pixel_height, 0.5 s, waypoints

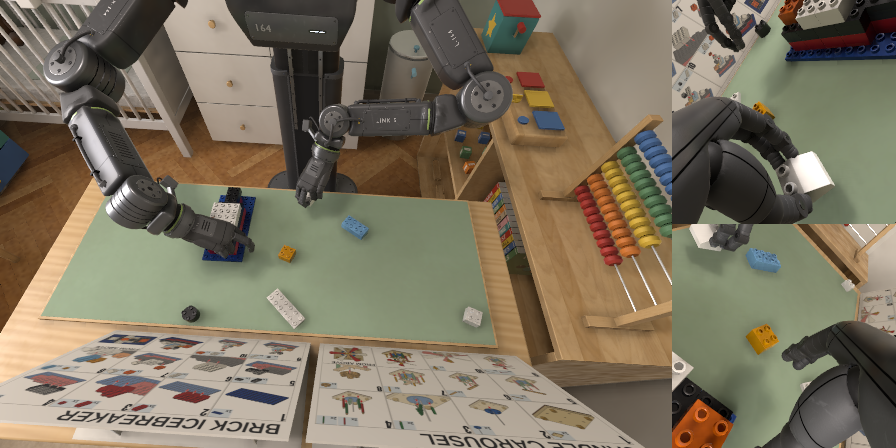R -218 602 302, 1 100 1, 100 -1 -4, 81, tips 13 -10 103, 20 88 105, 6 90 106, -9 34 55, -18 33 49. L -47 631 458, 1 100 0, 54 0 84, 26, tips 12 -20 104, 20 -59 105, 6 -59 105, -8 -33 49, -18 -33 44. Base. Camera 700, 2 86 51, 100 -3 0

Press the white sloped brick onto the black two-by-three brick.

R241257088499500501500t500500500i500502500m500500500r500500500l500500500 L246189095501598500485t504473490i498513496m499514495r500498498l500498498 B500500500
